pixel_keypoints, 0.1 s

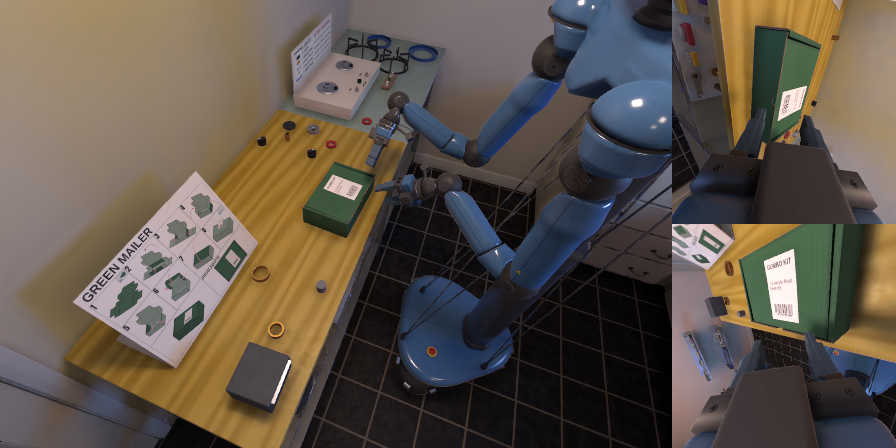R 125 -219 1248, -41 90 17, 18 -10 98, 58. L 158 -97 1165, -76 7 65, -50 -70 -51, 50. Base. Camera 1003, 3 -62 -79

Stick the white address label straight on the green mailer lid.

R554349498539395493541398503 L579448500 B500500500
